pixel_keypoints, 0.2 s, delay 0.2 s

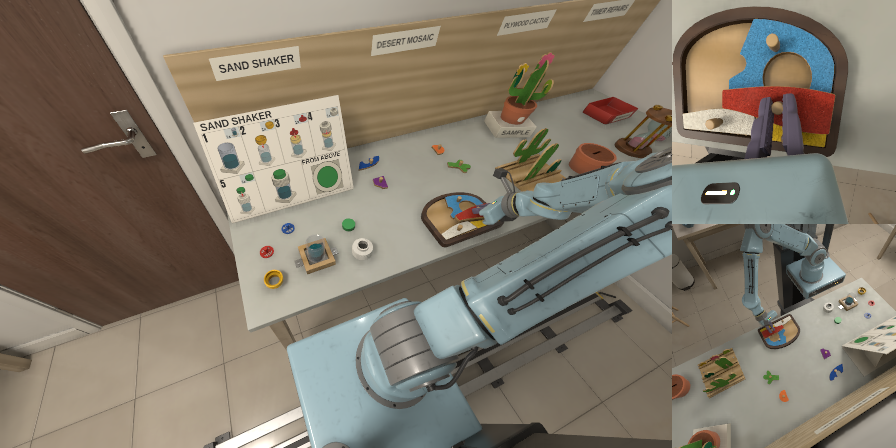R 445 -48 794, -38 4 93, 81 -46 35, 12. Base. Camera 649, 0 -61 -79

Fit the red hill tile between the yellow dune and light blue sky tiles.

R681472509639480510643475506 B500500500
